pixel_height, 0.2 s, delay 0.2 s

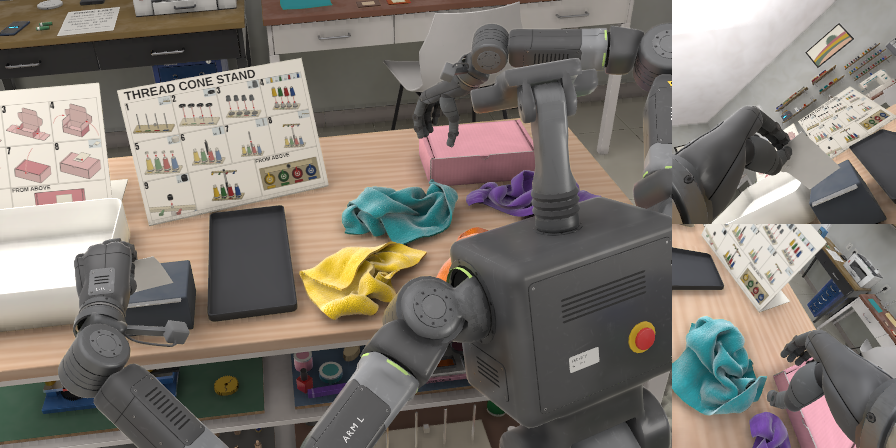R 169 701 1356, -3 99 -11, -71 5 70, 57, tips 15 11 124, 21 83 125, 4 83 126, -12 84 122, -28 85 109. L -348 648 885, -10 53 84, 6 85 -53, 0, tips 15 -43 121, 21 -52 125, 5 -50 125, -12 -43 119, -27 -49 109. Base. Camera 856, -3 56 83, 100 5 0

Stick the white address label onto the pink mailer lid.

R439133156500497501495t500504500i500498500m500498500r500498500l500498500 L132257210498501500500t501476486i499522488m501512493r500500500l500500500 B500500500
